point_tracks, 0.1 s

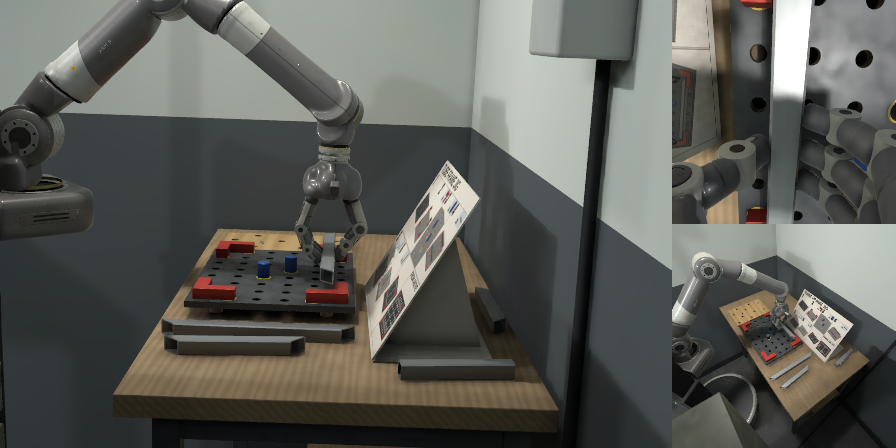R -14 50 1764, -6 98 21, -100 -6 0, 19, tips 0 -22 174, 30 21 177, 0 21 177, -30 20 177. Base. Camera 483, 4 -98 -21
0: (331.2, 188.3, 1.739)
1: (337.6, 249.3, 1.764)
2: (317.7, 248.2, 1.764)
3: (0.000, -0.022, 0.174)
4: (0.030, 0.021, 0.177)
5: (0.000, 0.021, 0.177)
6: (-0.030, 0.020, 0.177)
base: (0.000, 0.000, 0.000)

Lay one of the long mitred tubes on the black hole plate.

0: (330.8, 192.5, 1.740)
1: (333.7, 253.1, 1.765)
2: (321.4, 252.5, 1.765)
3: (0.000, 0.002, 0.163)
4: (0.030, 0.006, 0.172)
5: (0.000, 0.008, 0.172)
6: (-0.030, 0.007, 0.172)
